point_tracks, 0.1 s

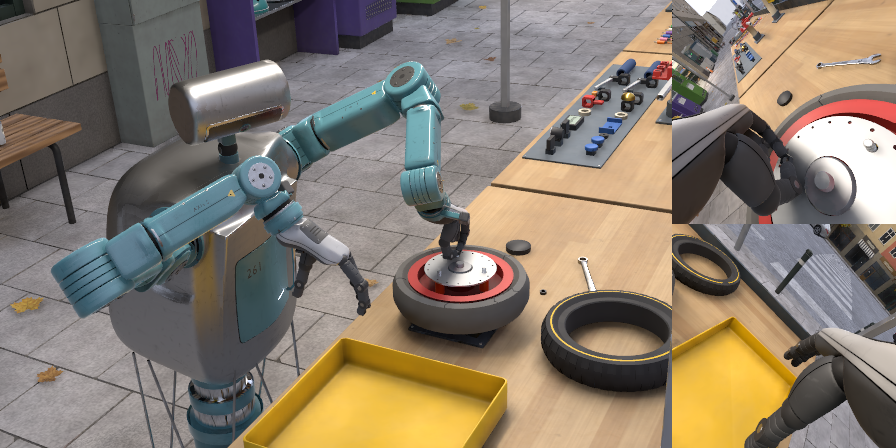R -9 116 1484, 8 89 44, 89 14 -43, 96, tips 15 -12 123, 21 106 124, 4 106 125. L 240 64 1883, 8 90 44, -51 41 -75, 3, tips 18 -34 106, 18 -58 108, 7 -45 63. Base. Camera 1020, -8 -90 -44
0: (323.1, 228.7, 1.431)
1: (297.3, 290.0, 1.509)
2: (362.4, 302.6, 1.459)
3: (0.015, -0.012, 0.123)
4: (0.021, 0.106, 0.124)
5: (0.004, 0.106, 0.125)
10: (453.2, 200.7, 1.830)
11: (452.2, 257.3, 1.874)
12: (456.9, 252.3, 1.891)
13: (0.018, -0.034, 0.106)
14: (0.018, -0.058, 0.108)
15: (0.007, -0.045, 0.063)
base: (0.000, 0.000, 0.000)

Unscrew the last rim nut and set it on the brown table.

0: (322.7, 228.6, 1.431)
1: (297.2, 289.9, 1.509)
2: (362.1, 302.5, 1.459)
10: (453.9, 200.6, 1.831)
11: (450.6, 256.8, 1.877)
12: (459.7, 252.6, 1.890)
13: (0.018, -0.032, 0.106)
14: (0.018, -0.059, 0.108)
